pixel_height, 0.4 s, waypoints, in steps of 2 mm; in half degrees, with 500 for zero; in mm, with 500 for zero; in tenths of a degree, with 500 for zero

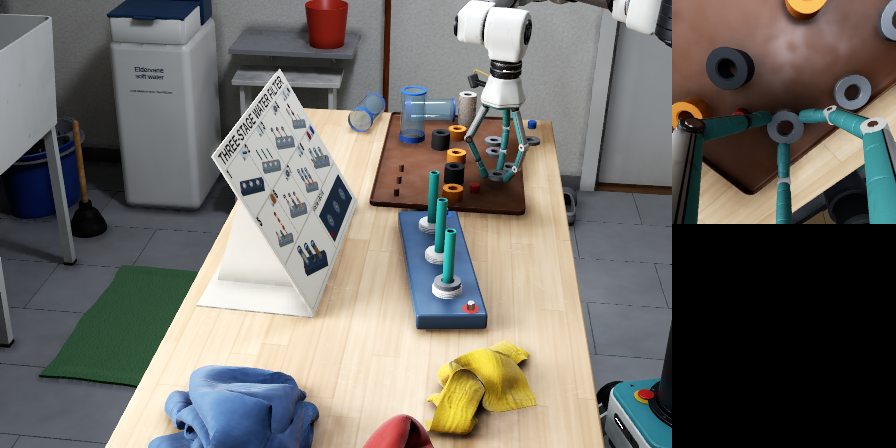R 324 788 1767, -1 100 0, 99 1 15, 36, tips 0 -22 199, 22 13 199, -22 13 199. Base. Camera 1642, 0 46 89, 100 0 0

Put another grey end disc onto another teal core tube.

R481159466500500500485t500506498i491495498m508496498 B500500500
